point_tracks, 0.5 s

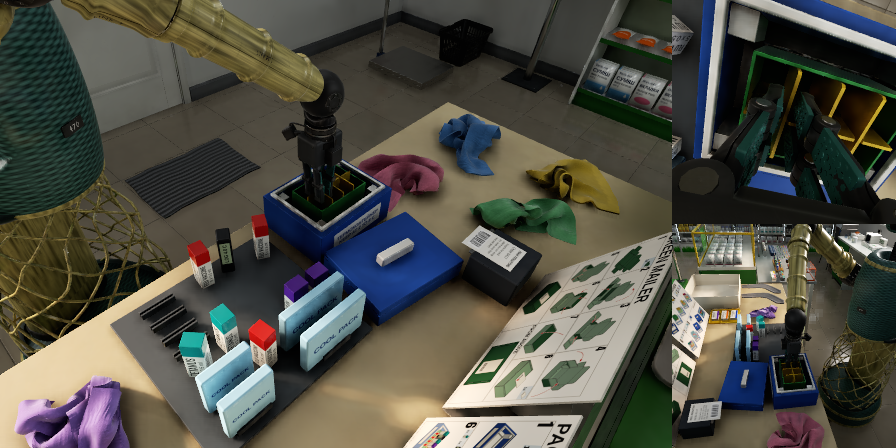R -38 -77 993, -5 72 69, 68 -48 55, 13. Base. Camera 756, 6 -72 -69
0: (318.9, 142.6, 0.910)
1: (312.4, 191.7, 0.984)
2: (322.9, 185.1, 1.002)
base: (0.000, 0.000, 0.000)

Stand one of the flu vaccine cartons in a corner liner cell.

0: (294.3, 135.3, 0.852)
1: (288.1, 187.1, 0.928)
2: (301.5, 181.8, 0.943)
